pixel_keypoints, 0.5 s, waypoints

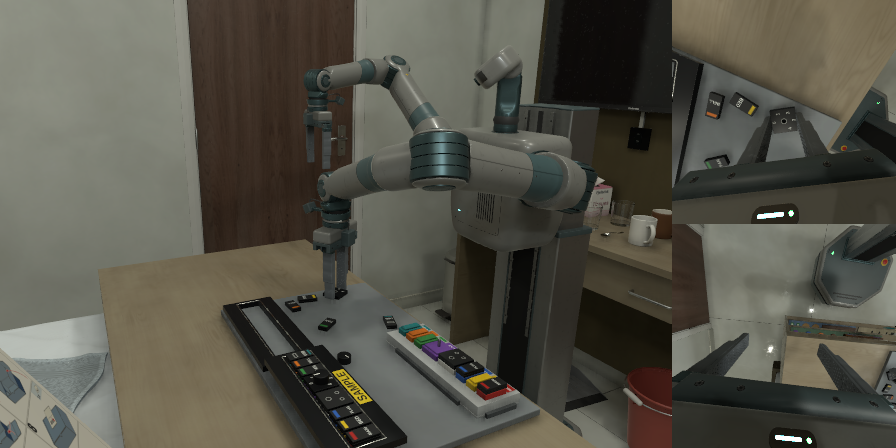R -59 -205 1722, 0 96 28, 40 26 -88, 128. L -1 161 1279, 0 96 29, 52 -24 82, 44. Base. Camera 545, 1 -96 -28

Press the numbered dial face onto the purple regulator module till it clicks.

R481351500473401500490411500 L504506476509572472498582481 B500500500
